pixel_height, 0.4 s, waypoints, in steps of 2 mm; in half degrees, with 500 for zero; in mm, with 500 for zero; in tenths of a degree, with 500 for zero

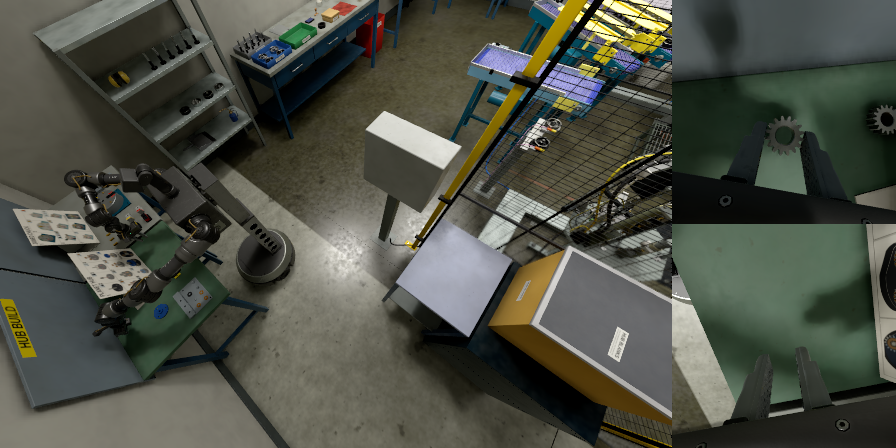R -1384 1270 553, 0 100 0, -65 0 -76, 24. L -1341 1336 9, -43 87 -25, -50 0 87, 34. Base. Camera 2245, -8 90 43, 100 9 0

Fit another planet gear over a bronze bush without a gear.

R142237488 L127320478500521500488 B500500500
